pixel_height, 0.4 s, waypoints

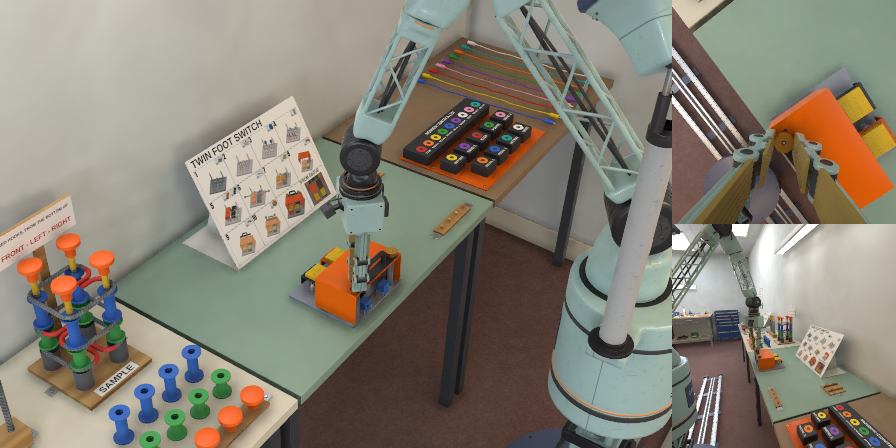R 62 1314 1594, 0 100 0, -20 0 98, 28. Base. Camera 1443, 1 59 81, 100 -1 0

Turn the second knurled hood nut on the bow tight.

R357275130500438500515 B500500500
